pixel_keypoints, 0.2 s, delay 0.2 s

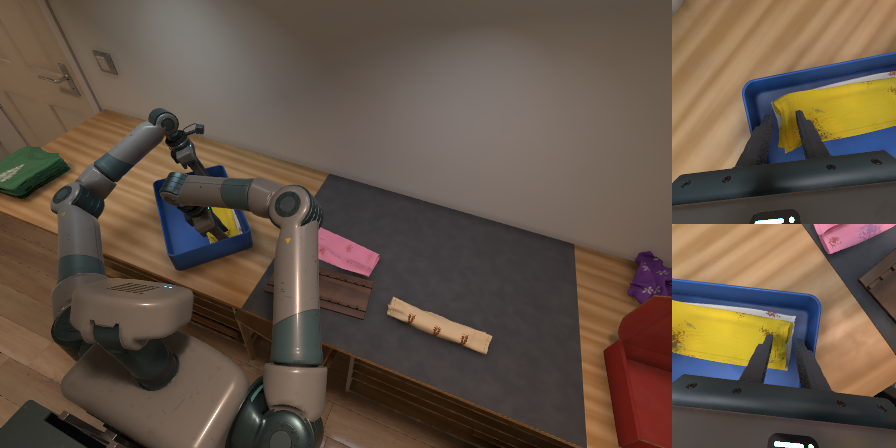R -348 36 1127, 19 48 86, 42 75 -51, 38. L -456 -149 1287, 28 64 71, 37 61 -70, 40. Base. Camera 1820, 3 -67 -74

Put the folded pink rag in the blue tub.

R362468456380487463385512457 L347378462368427464366413466 B500500500
